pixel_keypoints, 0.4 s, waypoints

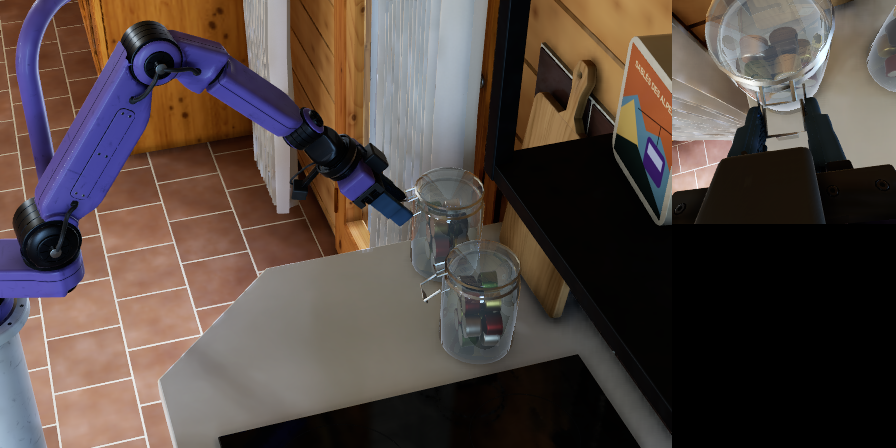R 96 -27 1732, 67 51 55, 17 61 -78, 38. Camera 1173, 0 -79 -62

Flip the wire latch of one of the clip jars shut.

R516403497558458496565485502
